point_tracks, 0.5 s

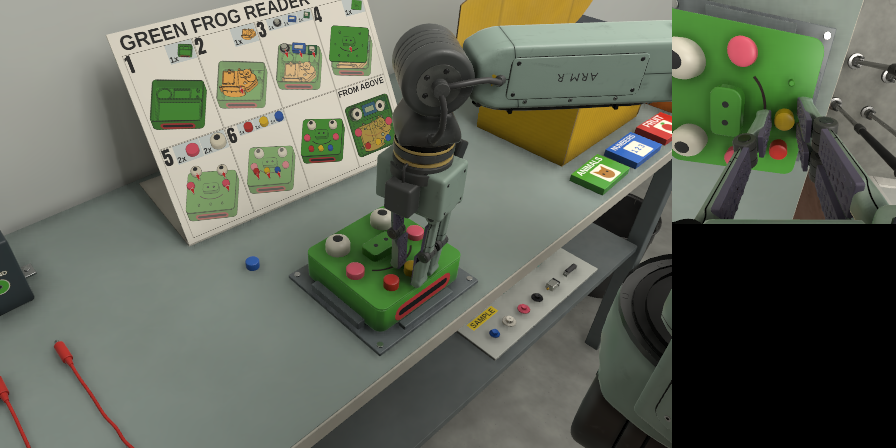R 93 43 706, 1 77 63, 78 39 -49, 25. Camera 555, -1 -77 -64
0: (419.6, 177.6, 0.630)
1: (396.0, 251.0, 0.717)
2: (427.1, 266.6, 0.695)

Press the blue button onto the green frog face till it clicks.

0: (413.6, 153.1, 0.609)
1: (380.4, 226.2, 0.702)
2: (424.8, 247.0, 0.677)
